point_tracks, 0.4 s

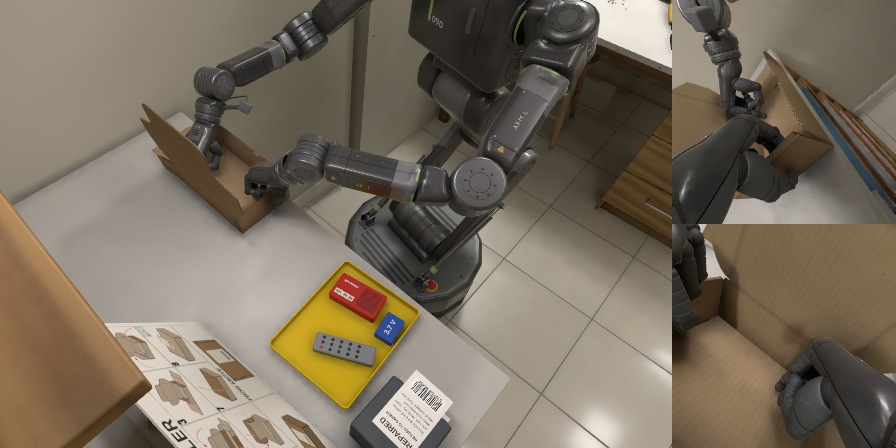R -302 -108 1083, 7 73 68, -51 61 -60, 0, tips 21 44 80, 17 52 126, 6 44 75, -10 40 66, -22 39 60. L -155 -51 1018, -21 70 68, 72 58 -38, 16, tips 15 -31 125, 24 -62 125, 6 -62 126, -10 -39 62, -22 -39 59. Base. Camera 1664, 1 -58 -81
0: (195.4, 135.4, 1.001)
1: (212.4, 175.9, 1.089)
2: (206.7, 180.5, 1.077)
3: (0.021, 0.044, 0.080)
4: (0.017, 0.052, 0.126)
5: (0.006, 0.044, 0.075)
6: (-0.010, 0.040, 0.066)
7: (-0.022, 0.039, 0.060)
10: (272.6, 157.8, 0.936)
11: (271.9, 204.8, 1.011)
12: (261.2, 195.9, 1.025)
13: (0.015, -0.031, 0.125)
14: (0.024, -0.062, 0.125)
15: (0.006, -0.062, 0.126)
16: (-0.010, -0.039, 0.062)
17: (-0.022, -0.039, 0.059)
base: (0.000, 0.000, 0.000)

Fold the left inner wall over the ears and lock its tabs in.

0: (196.0, 139.4, 1.009)
1: (213.6, 178.7, 1.098)
2: (208.0, 183.4, 1.086)
3: (0.021, 0.044, 0.081)
4: (0.016, 0.058, 0.127)
10: (271.2, 161.3, 0.937)
11: (273.1, 207.7, 1.013)
12: (262.5, 199.0, 1.027)
13: (0.014, -0.031, 0.124)
14: (0.023, -0.063, 0.124)
15: (0.006, -0.062, 0.125)
16: (-0.011, -0.042, 0.078)
17: (-0.021, -0.039, 0.059)
